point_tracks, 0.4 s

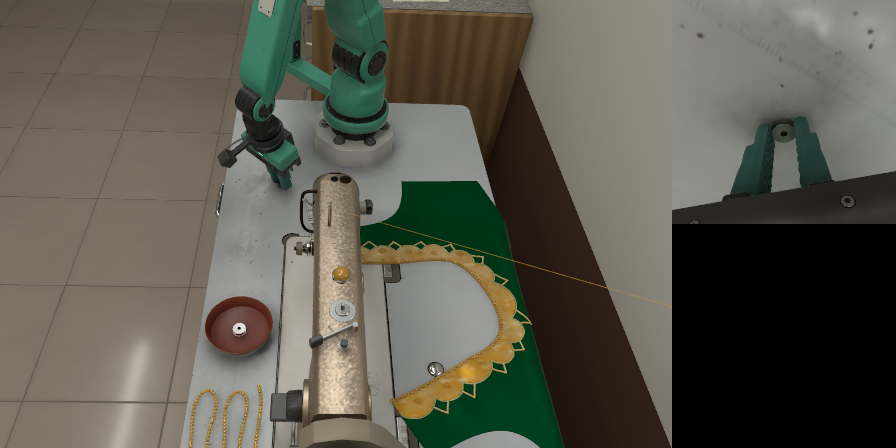R -110 -89 1186, 13 54 83, -71 -54 46, 19. Camera 832, 4 -68 -74
0: (267.1, 139.8, 1.086)
1: (286.8, 183.9, 1.177)
2: (273.8, 174.1, 1.195)

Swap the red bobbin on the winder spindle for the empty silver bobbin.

0: (263.3, 136.0, 1.076)
1: (280.2, 178.3, 1.171)
2: (273.5, 173.3, 1.180)
